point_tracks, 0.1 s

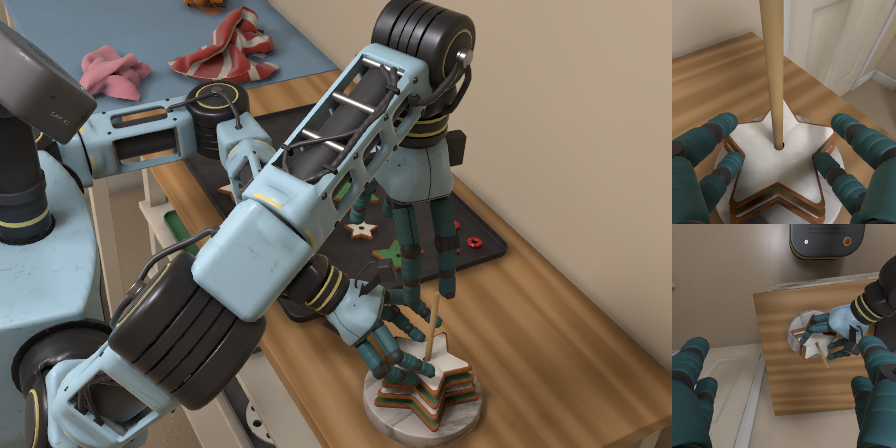R 64 23 864, -4 79 61, -37 -58 73, 112, tips 19 -66 131, 19 66 131, -19 66 131, -19 -66 131. L 109 164 1127, 81 54 21, -19 59 -78, 71, tips 19 44 131, 19 -44 130, -19 -42 131, -19 33 132. Base. Camera 912, 4 -79 -61
0: (410.9, 143.6, 0.791)
1: (429.2, 288.1, 0.816)
2: (373.0, 208.4, 0.912)
3: (0.019, -0.066, 0.131)
4: (0.019, 0.066, 0.131)
5: (-0.019, 0.066, 0.131)
6: (-0.019, -0.066, 0.131)
10: (344.5, 301.0, 1.101)
11: (415.3, 375.5, 1.091)
12: (423.4, 325.6, 1.163)
13: (0.019, 0.044, 0.131)
14: (0.019, -0.044, 0.130)
15: (-0.019, -0.042, 0.131)
16: (-0.019, 0.033, 0.132)
base: (0.000, 0.000, 0.000)

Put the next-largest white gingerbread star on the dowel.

0: (410.7, 143.4, 0.791)
1: (429.0, 287.9, 0.816)
2: (372.8, 208.3, 0.912)
10: (344.4, 301.5, 1.101)
11: (415.1, 376.4, 1.091)
12: (423.3, 325.8, 1.164)
13: (0.019, 0.045, 0.131)
14: (0.019, -0.045, 0.131)
15: (-0.019, -0.043, 0.131)
16: (-0.019, 0.034, 0.132)
